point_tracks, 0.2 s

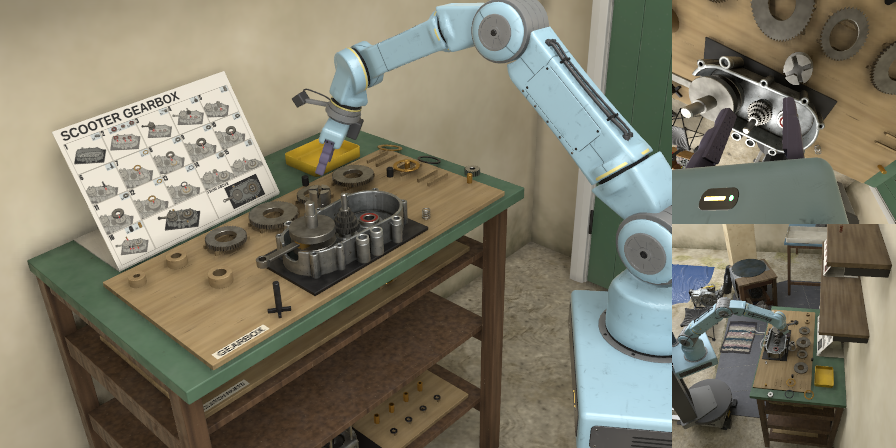R -16 -136 1602, -30 82 49, 20 -45 87, 58. Camera 847, -8 -86 -50
0: (345.5, 101.4, 1.543)
1: (322.8, 162.4, 1.568)
2: (330.8, 147.6, 1.636)

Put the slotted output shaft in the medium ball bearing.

0: (333.0, 104.6, 1.568)
1: (319.1, 166.9, 1.595)
2: (329.0, 151.8, 1.662)
